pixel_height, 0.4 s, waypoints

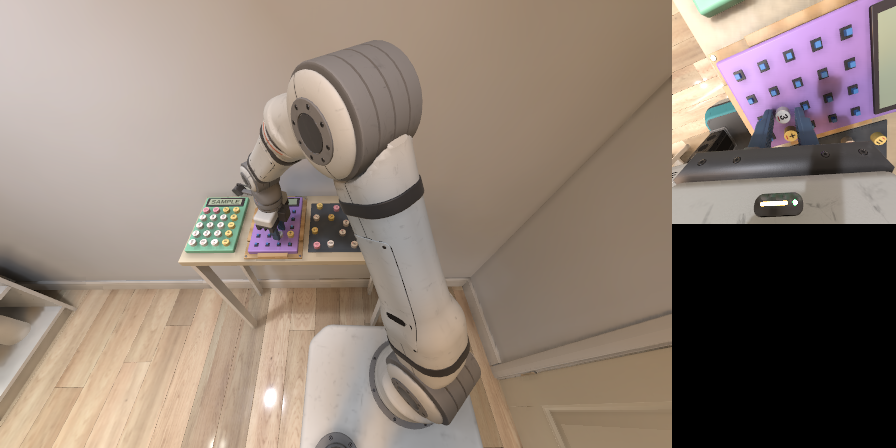R -170 581 425, 0 100 0, 25 0 97, 28. Camera 628, 0 79 62, 100 0 0

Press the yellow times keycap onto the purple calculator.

R281226066
